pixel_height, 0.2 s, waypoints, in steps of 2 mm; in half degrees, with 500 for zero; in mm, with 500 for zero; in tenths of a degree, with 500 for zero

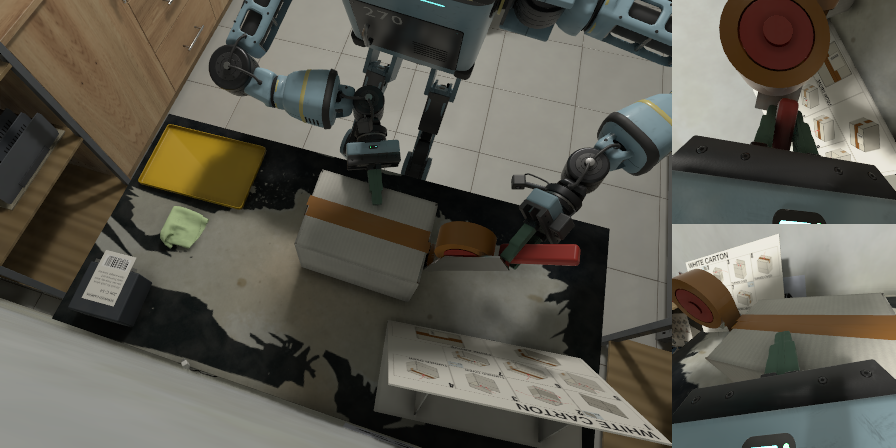R 70 810 406, 7 25 -97, -100 0 -7, 0. L 308 751 253, -65 28 -70, 55 81 -19, 22. Base. Camera 1727, -2 92 40, 100 2 0

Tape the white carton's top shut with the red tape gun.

R375200453504500500500 L505258484502502504478 B500500500
